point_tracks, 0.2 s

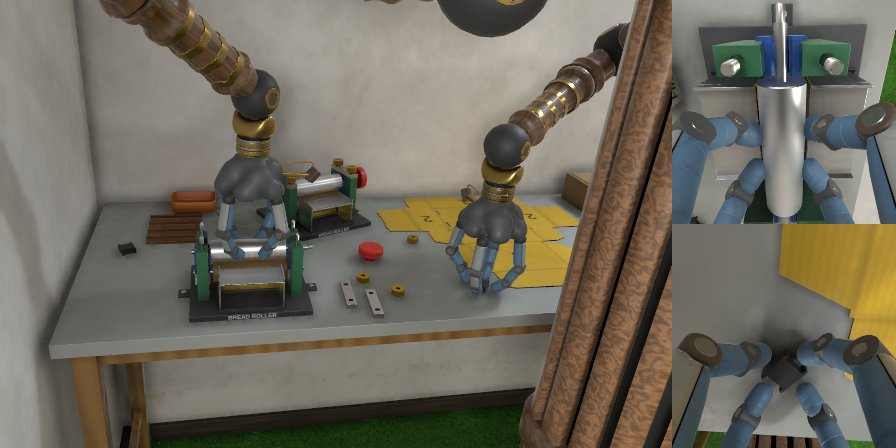R 296 113 1180, -6 91 41, 88 24 -41, 40, tips 0 -30 179, 30 0 179, 0 30 179, -30 0 179. L -162 40 1080, -10 91 41, 82 30 -48, 47, tips 0 35 176, 32 -6 176, 5 -32 176, -31 5 176. Base. Camera 594, 6 -91 -41
0: (490.5, 225.0, 1.130)
1: (466.0, 274.4, 1.192)
2: (495.1, 282.8, 1.167)
3: (0.000, -0.030, 0.179)
4: (0.030, 0.000, 0.179)
5: (0.000, 0.030, 0.179)
6: (-0.030, 0.000, 0.179)
10: (250.8, 184.2, 1.031)
11: (262.1, 250.4, 1.063)
12: (234.9, 238.8, 1.096)
13: (0.000, 0.035, 0.176)
14: (0.032, -0.006, 0.176)
15: (0.005, -0.032, 0.176)
16: (-0.031, 0.005, 0.176)
base: (0.000, 0.000, 0.000)

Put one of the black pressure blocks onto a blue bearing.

0: (490.6, 225.0, 1.130)
1: (468.4, 275.0, 1.190)
2: (492.8, 282.1, 1.169)
3: (0.000, -0.026, 0.179)
4: (0.026, 0.000, 0.179)
5: (0.000, 0.025, 0.179)
6: (-0.024, 0.000, 0.179)
10: (251.0, 184.0, 1.030)
11: (259.6, 249.1, 1.066)
12: (237.6, 239.7, 1.092)
13: (0.000, 0.036, 0.176)
14: (0.033, -0.006, 0.176)
15: (0.005, -0.033, 0.176)
16: (-0.032, 0.005, 0.176)
